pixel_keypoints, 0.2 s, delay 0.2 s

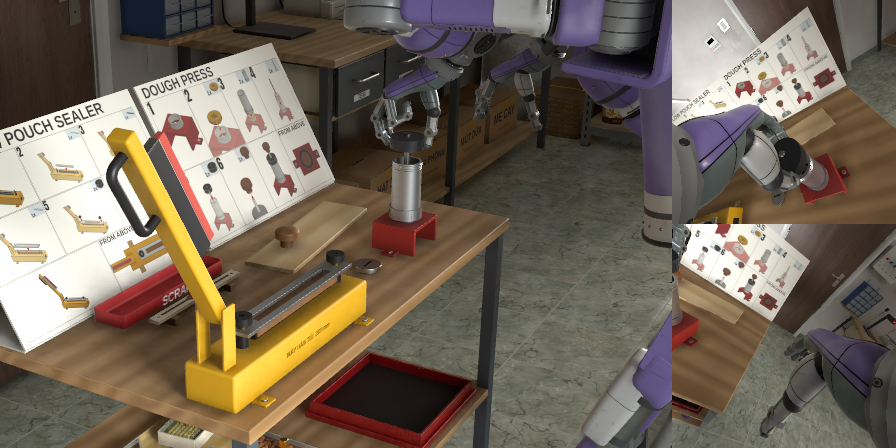R 315 -193 2058, -1 93 36, -82 -22 53, 96, tips 15 -12 123, 21 106 124, 4 106 125, -13 107 122. L 121 -144 1876, -1 93 36, 93 14 -34, 51, tips 15 -14 124, 24 -80 125, 6 -79 126, -10 -43 56. Base. Camera 737, 1 -93 -36

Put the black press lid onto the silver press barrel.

R673246500 L573286504586392506555387503t503466491i498517497m501518495r500500500 B500500500
